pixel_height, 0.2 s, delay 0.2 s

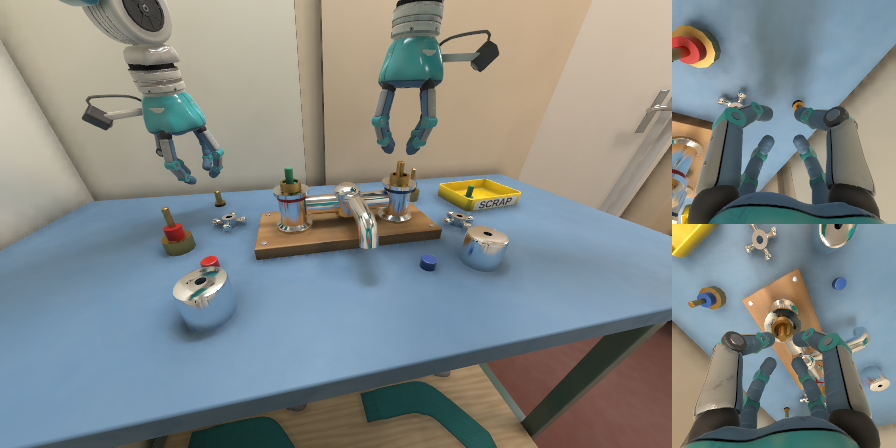R 100 65 364, 1 100 0, -87 1 -49, 31, tips 0 -23 123, 22 0 123, 0 22 123, -22 0 123. L -251 119 404, 0 98 19, -100 -1 8, 36, tips 0 24 123, 25 0 123, 0 -25 122, -25 0 123. Base. Camera 211, 0 50 87, 100 0 0

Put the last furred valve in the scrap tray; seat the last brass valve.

R360128170500500500504t500498500i503500500m500503500r496500500 L209177068513501500498t500500501i499500501m500501501r500500501 B500500500
